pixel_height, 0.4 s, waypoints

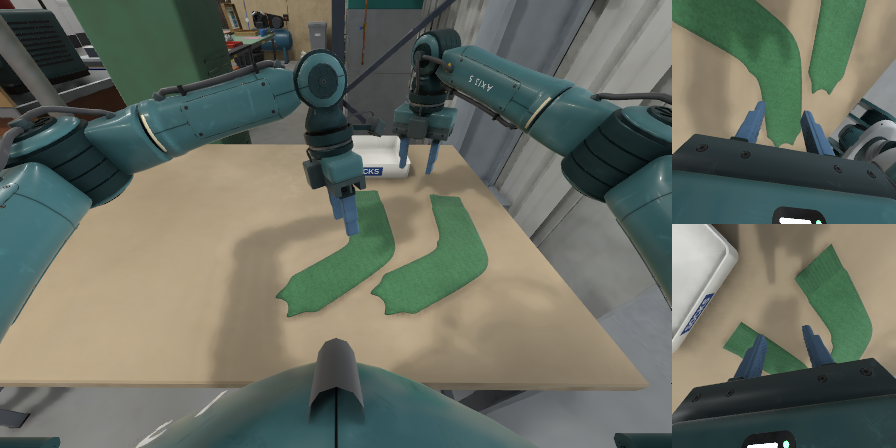R 184 266 483, 7 100 -2, 84 -7 -54, 50. L 16 271 302, 18 97 -16, 34 -21 -92, 50. Base. Head 0 43. Camera 379, 0 68 73, 100 0 0

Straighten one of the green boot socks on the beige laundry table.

R439174082524450487500 L393250079504487516500 B500500500 E499500
